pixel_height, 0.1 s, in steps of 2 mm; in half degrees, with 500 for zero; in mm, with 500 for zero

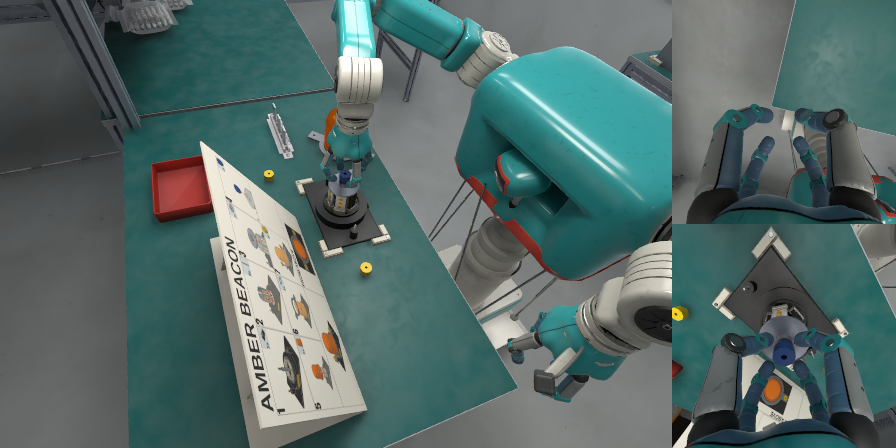R 57 522 511, 0 100 1, 38 1 -93, 36, tips 0 -24 123, 24 0 123, 0 25 123, -25 0 123. L 309 466 126, 1 100 0, -98 1 18, 36, tips 0 25 123, 25 0 123, 0 -25 123, -25 0 123. Camera 1398, 6 81 59, 100 -7 0

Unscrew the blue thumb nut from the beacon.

R344173438500497500494t500505500i495500500m500496500r503500500 L538360466500500500499i500500500m500500500r500500500
